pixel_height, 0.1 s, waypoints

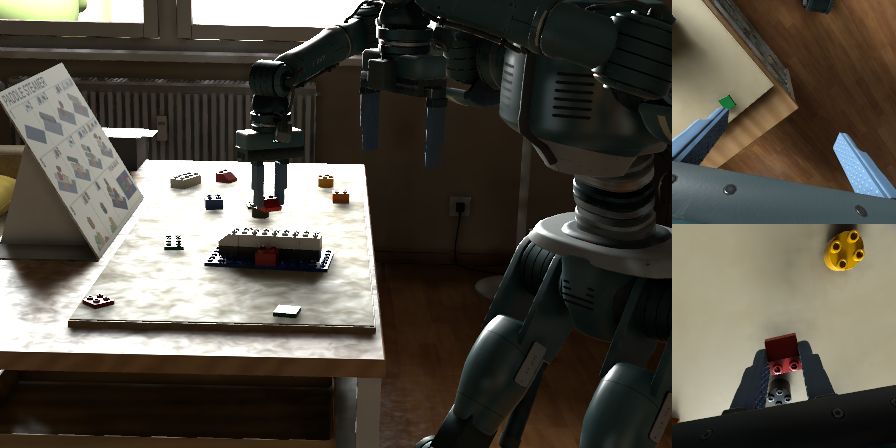R -107 456 1900, -1 100 0, -85 -1 -53, 30. L 87 266 1394, 0 100 0, 61 0 -79, 110. Base. Camera 520, 1 25 97, 100 -2 0

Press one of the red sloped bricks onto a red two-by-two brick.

R268196068500498499470 L399147254 B500500500
